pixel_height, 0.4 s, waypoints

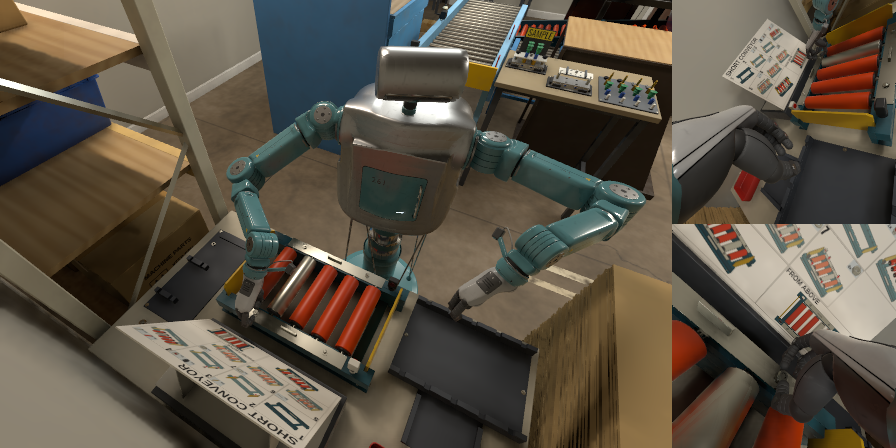R -224 867 404, -1 100 -1, -47 -1 -88, 6, tips 14 32 106, 23 62 107, 6 44 72. L 304 694 340, -1 100 0, 89 1 45, 20, tips 15 -29 125, 21 -64 125, 4 -64 125. Base. Camera 941, 1 76 65, 100 -1 0

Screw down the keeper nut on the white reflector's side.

R253313074500500500494t497507499i502491498m500500499 Lt500500500i500500500m500500500 B500500500
